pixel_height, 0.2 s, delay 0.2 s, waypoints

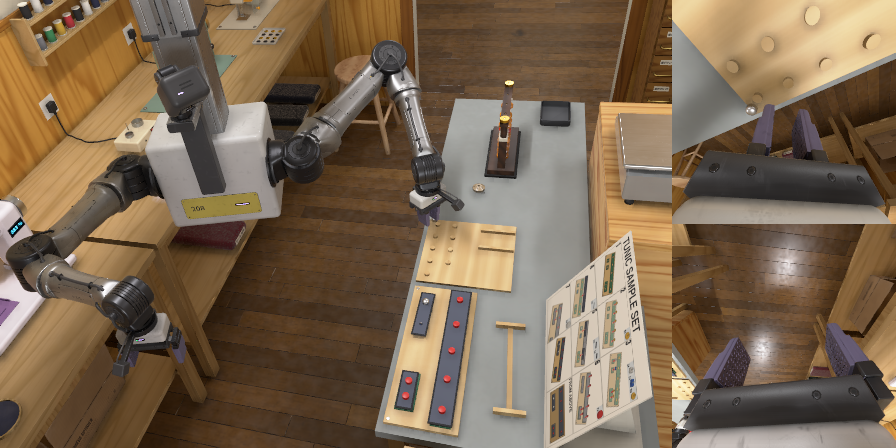R -505 1006 767, 0 100 0, -100 0 -1, 94. L 122 1176 1309, 0 100 0, -81 0 -59, 25. Base. Camera 1243, -8 66 74, 99 12 0

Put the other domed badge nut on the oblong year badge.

R156354237 L429205064501447500500 B500500500
